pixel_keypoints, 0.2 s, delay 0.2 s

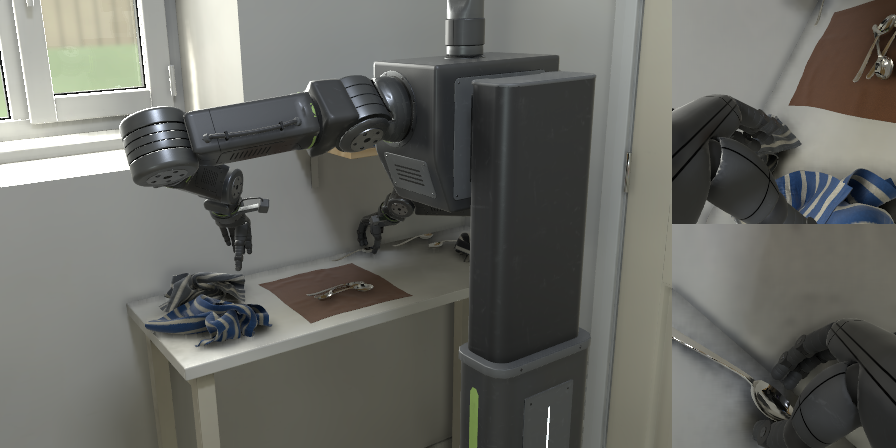R 87 57 1899, -8 89 45, -54 -42 73, 34, tips 12 16 104, 20 63 105, 6 63 105, -8 34 55, -18 33 50. L -186 67 1438, 3 96 29, -5 29 -96, 81, tips 13 10 103, 18 -89 104, 3 -90 105, -11 -90 102, -24 -88 86. Base. Camera 1420, -3 -96 -29

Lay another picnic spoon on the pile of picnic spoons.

R537471500537538502527526499t500501500i500499500m500499500r500500499l500500500 L402462500
